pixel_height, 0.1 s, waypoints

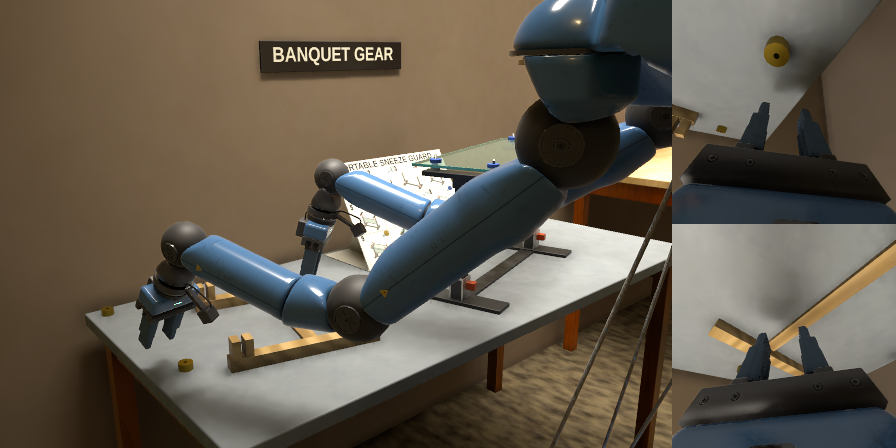R -70 440 1272, -26 97 5, -19 0 -98, 40. L -339 471 1025, -38 87 32, -65 0 -76, 39. Base. Camera 532, -1 25 97, 100 2 0

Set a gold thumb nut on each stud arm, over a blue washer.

R307271092500500500500 L156334061500502500500 B512506494
